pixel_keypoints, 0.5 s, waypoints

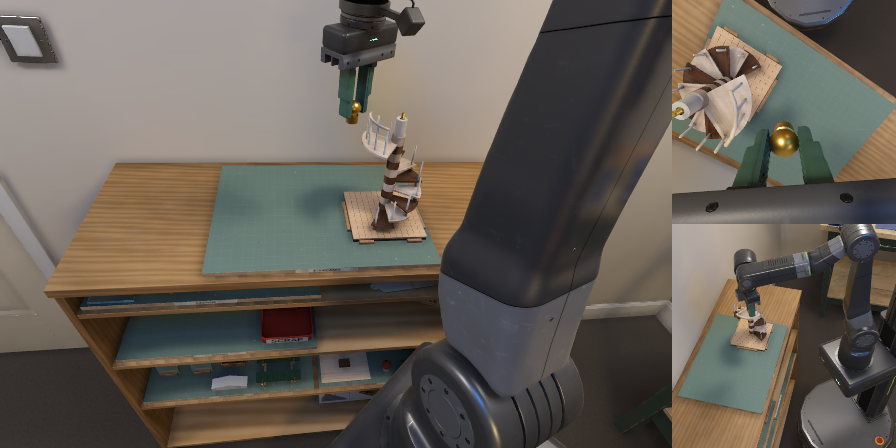R 28 -189 600, -7 74 66, -72 42 -55, 25. Base. Camera 1409, 7 -74 -67

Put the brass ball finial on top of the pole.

R570176540557294527555300544 B500500500
